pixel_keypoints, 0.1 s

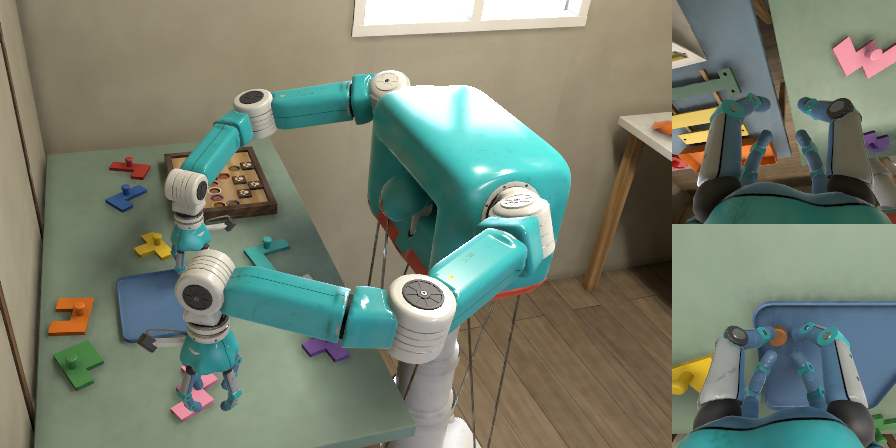R -318 102 1564, -5 83 55, -44 48 -76, 28, tips 0 -21 123, 21 0 123, 0 21 123, -21 0 123. L -189 258 1070, -6 84 54, -78 -38 50, 45, tips 0 29 123, 29 0 123, 0 -29 123, -29 0 123. Base. Camera 993, 6 -83 -55

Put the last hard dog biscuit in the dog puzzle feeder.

R353502498364560500349579496t500500500i501500500m500500500r499500500 L373662500362736499389766501t500499500i499500500m500500500r500500500 B500500500
